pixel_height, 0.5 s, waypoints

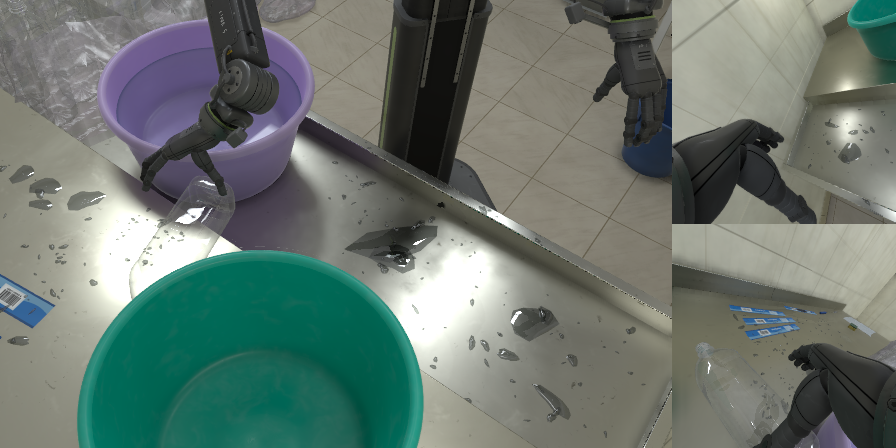R -208 815 735, -5 95 -31, -100 -4 3, 81, tips 13 -20 98, 18 99 98, 3 100 100, -11 101 97, -24 97 79. L 442 672 775, 0 100 0, -26 0 96, 81, tips 13 10 103, 18 -89 104, 3 -90 105, -11 -90 102, -24 -88 86. Camera 951, 3 77 64, 100 -4 0

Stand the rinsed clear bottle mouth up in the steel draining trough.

R177202119520531484500t500500500i500500500m500500500r500500500l500500500 L614117279500500500500
